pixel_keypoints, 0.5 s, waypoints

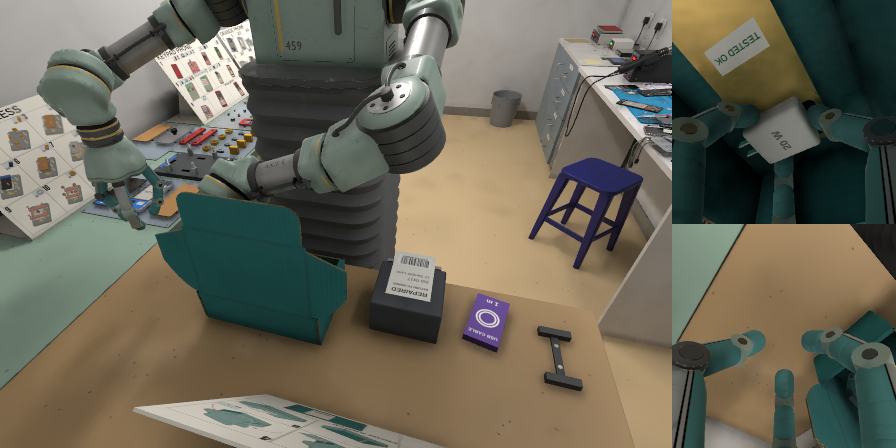R -366 -16 671, 4 80 60, 99 5 -13, 36, tips 0 -26 146, 22 13 147, -22 13 146. L -158 124 717, 3 76 65, -31 62 -72, 44, tips 0 30 146, 26 -16 146, -26 -15 146. Base. Camera 555, -4 -79 -61

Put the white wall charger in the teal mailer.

R277398500289484500318487499t500500500i500500500m500500500 L408527499413612496429573502t500502500i502499500m498499500 B500500500
